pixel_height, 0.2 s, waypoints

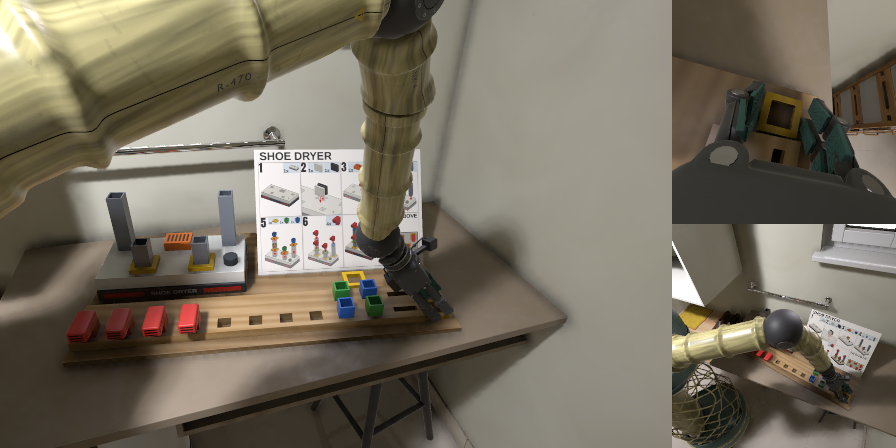R 252 587 689, 64 76 11, 16 1 -99, 60. Camera 633, 3 51 86, 100 -6 0

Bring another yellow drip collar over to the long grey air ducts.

R433300044500500500489
